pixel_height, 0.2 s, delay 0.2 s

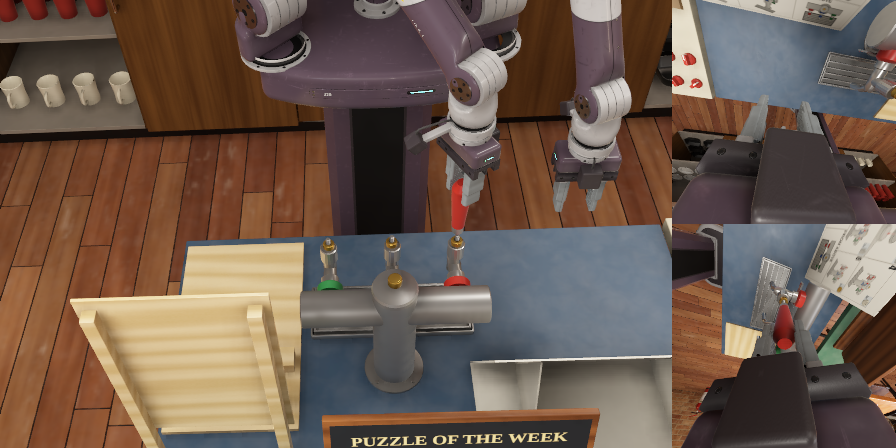R 154 933 850, -1 100 0, 50 0 -87, 30. L 349 1009 883, 0 100 1, -100 0 1, 44. Base. Camera 1326, -4 76 64, 100 5 0

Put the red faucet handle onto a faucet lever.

R462190387500500500470 L574200317500500500500 B500500500
